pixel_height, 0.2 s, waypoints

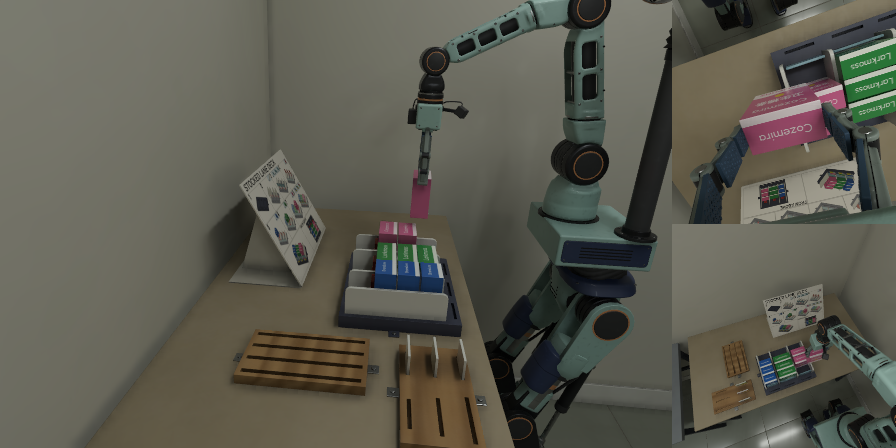R 235 316 1232, -1 100 0, -16 0 -99, 88. Base. Camera 570, 1 35 94, 100 -2 0

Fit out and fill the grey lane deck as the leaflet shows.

R430179254499496500495 B500500500
